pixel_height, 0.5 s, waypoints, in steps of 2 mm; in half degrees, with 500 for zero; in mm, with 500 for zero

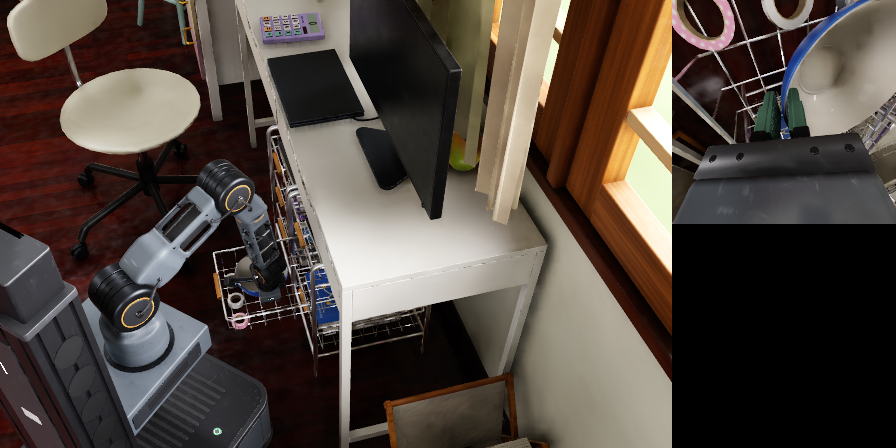R -195 1578 1275, -10 95 30, -24 -32 92, 13. Camera 1911, 0 71 70, 100 0 0

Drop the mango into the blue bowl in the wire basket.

R266293166499500501512
